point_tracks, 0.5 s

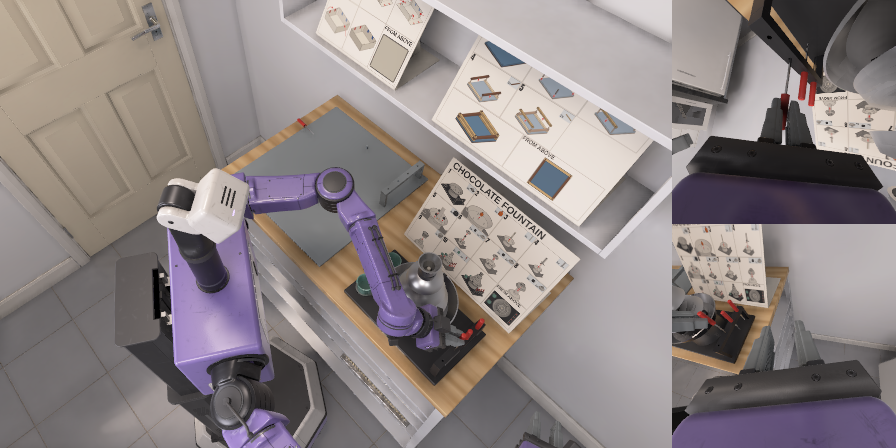R 429 412 1005, 40 -36 85, 89 39 -25, 31. L 292 276 1187, 77 37 53, 4 -85 53, 12. Base. Camera 1325, 0 -53 -85
0: (542.1, 469.6, 0.904)
1: (532.0, 417.7, 1.012)
2: (556.8, 430.0, 0.999)
10: (422.2, 324.2, 1.124)
11: (454.9, 330.8, 1.195)
12: (456.1, 343.5, 1.179)
base: (0.000, 0.000, 0.000)

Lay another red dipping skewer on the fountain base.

0: (542.1, 469.5, 0.904)
1: (532.0, 417.6, 1.012)
2: (556.8, 430.0, 0.999)
10: (418.6, 332.1, 1.170)
11: (450.5, 340.1, 1.238)
12: (451.1, 347.9, 1.228)
